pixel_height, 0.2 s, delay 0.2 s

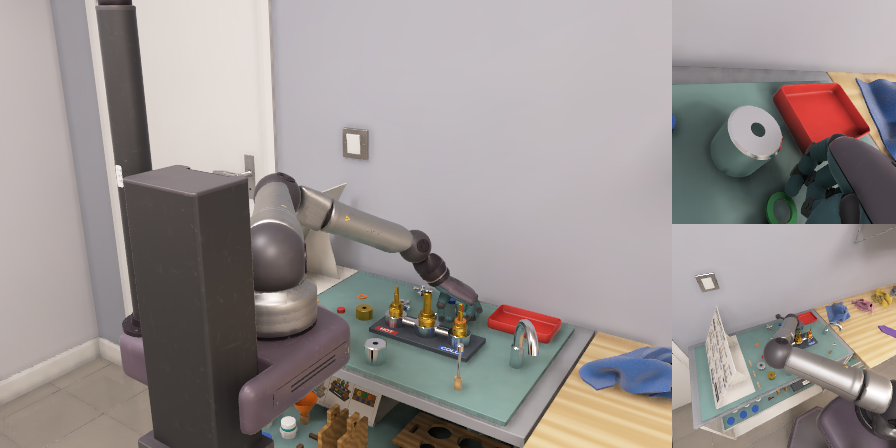R 291 709 1357, 0 100 0, 100 0 -1, 14, tips 17 26 107, 17 66 108, 6 43 68, -10 40 61, -21 40 55. Base. Camera 724, 0 32 95, 100 1 0

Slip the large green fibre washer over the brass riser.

R451296093500498500486t500503498i500495498m500501497r499501497l500501497 B500500500
